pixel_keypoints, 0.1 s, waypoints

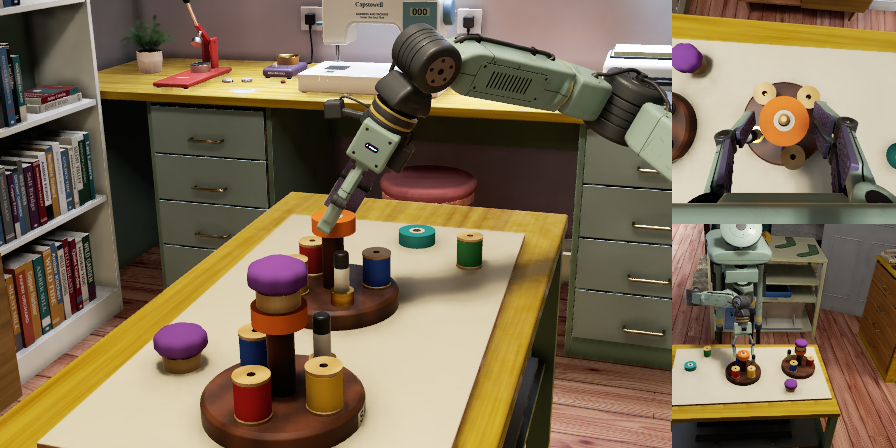R -1 -16 1226, -47 79 40, 24 -32 92, 72. Base. Camera 537, -2 -94 -33

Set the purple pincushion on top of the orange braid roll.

R541368497490491499506459498 B501500500
